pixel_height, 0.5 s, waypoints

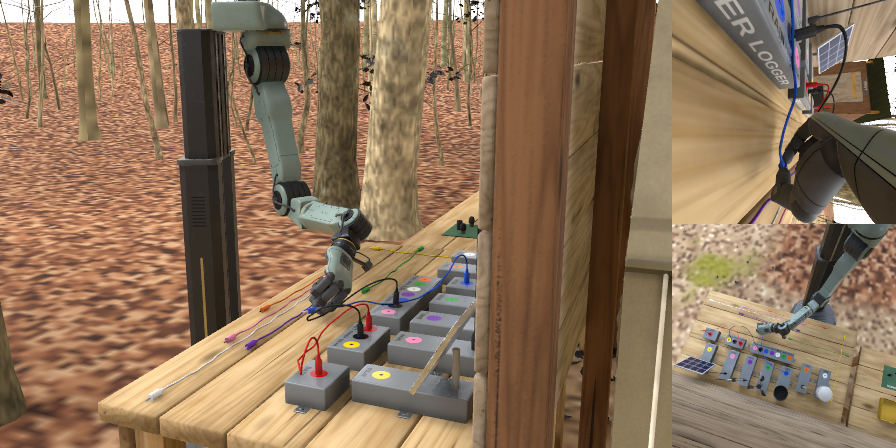R -65 601 1660, -68 71 -21, 28 -2 -96, 1, tips 23 41 128, 25 69 130, 8 53 80, -14 49 72. Base. Camera 625, 0 23 97, 100 2 0

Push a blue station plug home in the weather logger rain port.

R316308024500477500499t500505499i501495498m500501496r500501497 B500500501
